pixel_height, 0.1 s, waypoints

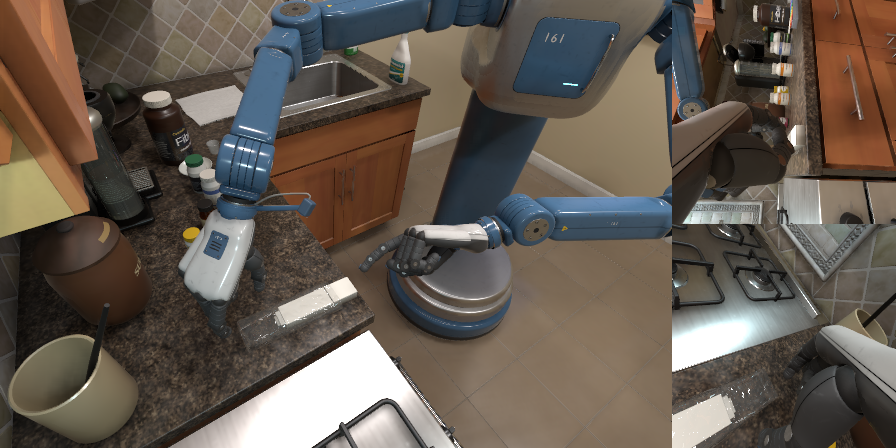R -166 572 351, 3 100 8, -45 8 -89, 55, tips 21 14 177, 21 119 178, 9 62 106, -14 57 94, -30 56 85. L 148 591 405, -51 63 -59, 85 25 -46, 0, tips 47 -111 134, 41 -156 172, 8 -57 91, -14 -53 83, -31 -53 77. Camera 642, 1 70 71, 100 -2 0

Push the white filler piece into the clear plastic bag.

R246314038500500501499t500500500i500500500m500500499r500500499l500500499 L396299020500500500500t500500500i500500500m500501501r500500500l500500501
